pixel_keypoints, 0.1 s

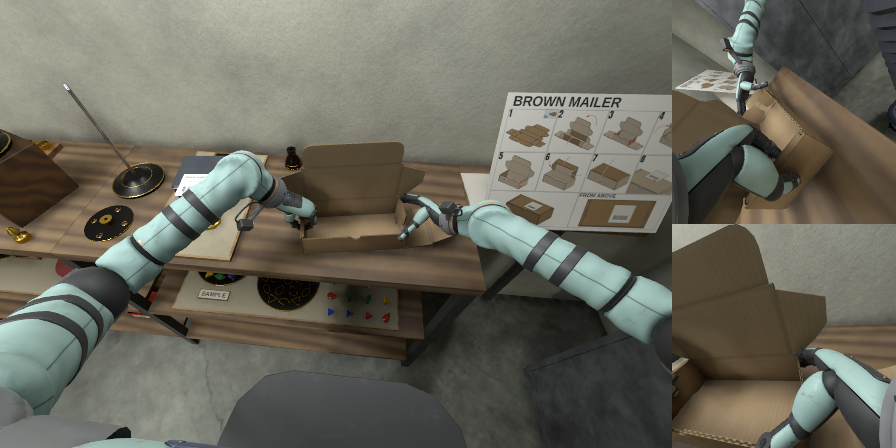R 136 -11 664, -83 36 43, 6 -69 72, 81, tips 13 -25 94, 19 109 92, 3 107 101. L -73 6 666, 0 50 86, -100 5 -3, 1, tips 13 -29 103, 14 -46 104, 6 -38 51. Base. Head 6 50. Camera 579, -1 -59 -80

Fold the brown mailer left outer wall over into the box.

R600464501549515510549470506t494504502i501498502m500500500 L454447531458493526464493525t501490497i501508497m500500502 B500500500
